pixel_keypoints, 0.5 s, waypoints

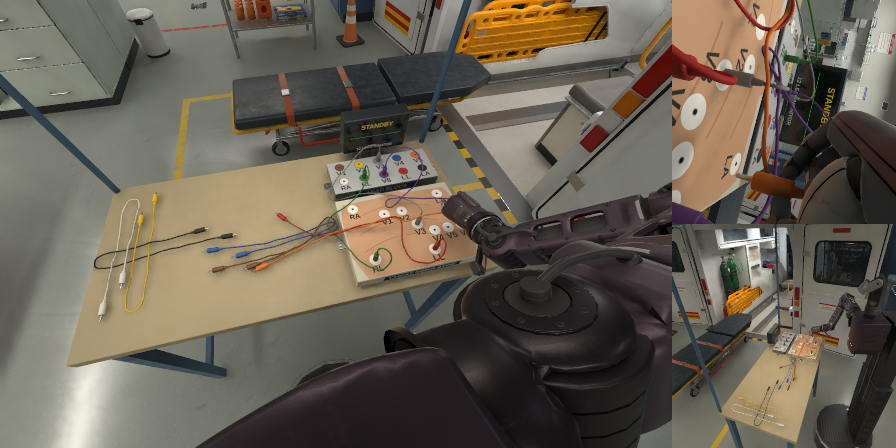R 299 -40 659, 47 -24 85, -80 -52 30, 1, tips 13 28 90, 16 46 92, 6 38 52, -8 36 47, -18 35 42. Base. Head -28 57. Camera 1495, 0 -54 -84

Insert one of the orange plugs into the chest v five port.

R611505551619487544614484541t502510496i502490494m500500500r499501499l500499501 B500500500 E500500
